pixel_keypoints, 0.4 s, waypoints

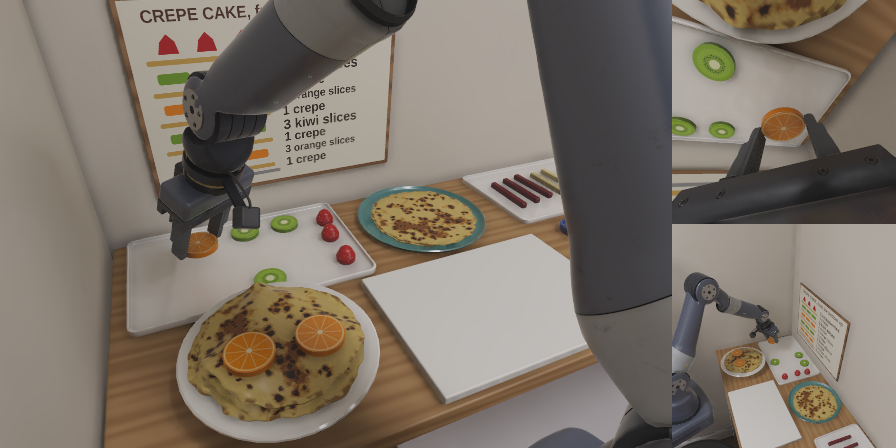R -191 20 603, -35 64 69, -56 45 -70, 52. Base. Camera 437, -1 -85 -53

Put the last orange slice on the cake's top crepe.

R420453379420533398380572397 B500500500
